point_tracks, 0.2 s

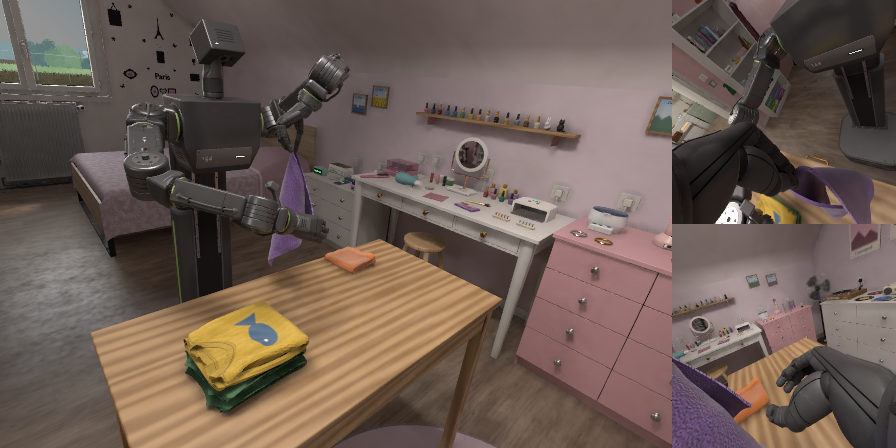R -64 10 941, 2 20 98, 99 10 -4, 24, tips 13 21 104, 17 57 105, 4 58 105, -11 58 102, -23 59 92. L -118 -202 937, 1 93 38, 100 -3 6, 1, tips 12 -28 106, 15 -42 105, 3 -41 106, -11 -38 102, -23 -40 92. Base. Camera 1387, 8 -92 -37
0: (306.7, 216.9, 0.824)
1: (302.9, 225.8, 0.942)
2: (319.2, 227.4, 0.941)
3: (0.013, 0.021, 0.104)
4: (0.017, 0.057, 0.105)
5: (0.004, 0.058, 0.105)
6: (-0.011, 0.058, 0.102)
7: (-0.023, 0.059, 0.092)
10: (287.7, 98.5, 0.892)
11: (294.2, 146.5, 0.938)
12: (286.4, 146.7, 0.937)
13: (0.012, -0.028, 0.106)
14: (0.015, -0.042, 0.105)
15: (0.003, -0.041, 0.106)
16: (-0.011, -0.038, 0.102)
17: (-0.023, -0.040, 0.092)
base: (0.000, 0.000, 0.000)

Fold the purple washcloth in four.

0: (315.1, 215.7, 0.850)
1: (306.2, 225.2, 0.966)
2: (322.3, 226.2, 0.968)
6: (-0.011, 0.059, 0.102)
10: (287.7, 98.5, 0.892)
11: (294.1, 146.5, 0.938)
12: (286.4, 146.7, 0.937)
13: (0.014, -0.051, 0.097)
14: (0.016, -0.030, 0.101)
15: (0.004, -0.036, 0.103)
16: (-0.011, -0.039, 0.102)
17: (-0.023, -0.041, 0.092)
